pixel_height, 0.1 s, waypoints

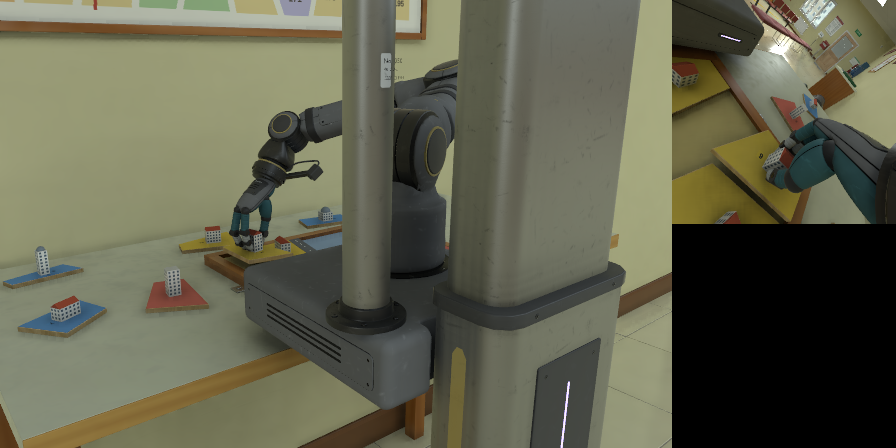R -150 323 1040, -1 100 1, -66 0 -75, 17, tips 12 24 105, 17 53 105, 4 53 106. Base. Camera 378, 0 27 96, 100 0 0

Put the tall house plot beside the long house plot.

R253244050500500500485t501505499i500497499m500498499 B500501500
